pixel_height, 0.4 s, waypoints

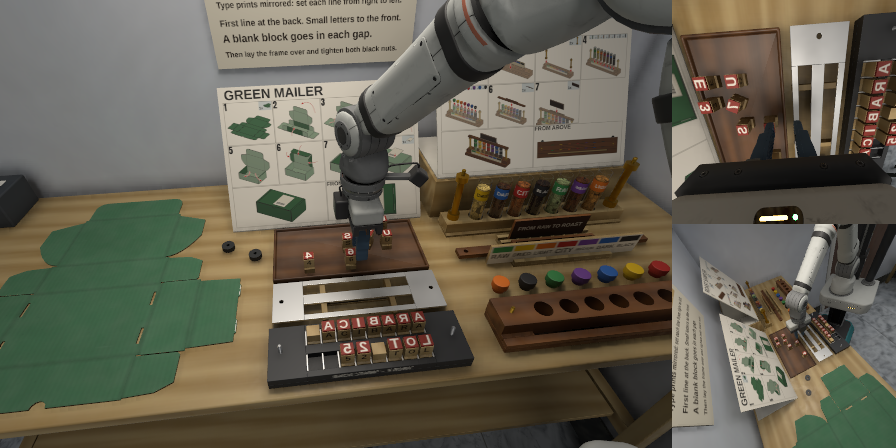R 37 445 479, 0 100 -1, 13 -1 -99, 27. Base. Camera 521, -1 63 77, 100 1 0

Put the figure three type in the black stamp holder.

R364208065501499500500 B500500500
